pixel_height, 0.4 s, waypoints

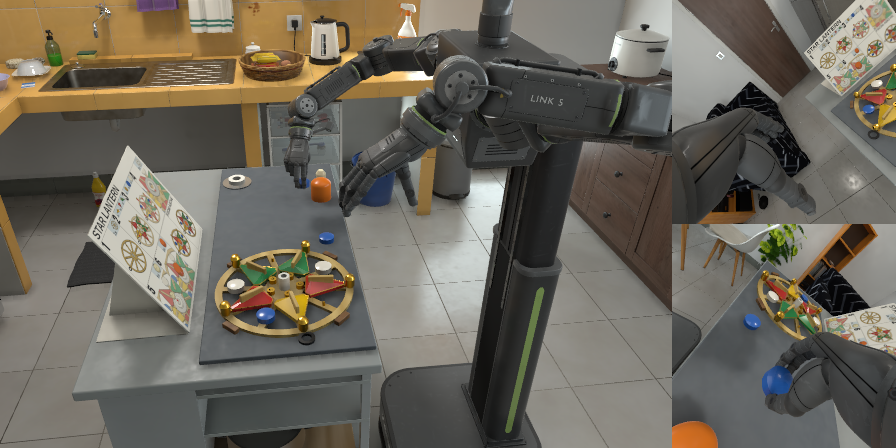R -95 718 1401, 1 100 1, -15 1 -99, 31, tips 12 17 104, 20 60 105, 4 61 105, -8 36 47, -19 35 43. L 62 403 720, 0 100 0, 99 0 11, 81, tips 13 10 103, 18 -89 104, 3 -90 105, -11 -90 102, -24 -88 86. Base. Camera 830, 0 52 85, 100 0 0

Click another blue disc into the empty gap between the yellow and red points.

R302211113499505500485t502523494i499490498m500490496r500499500l500500500 L378201426500500500500t500500500 B500500500
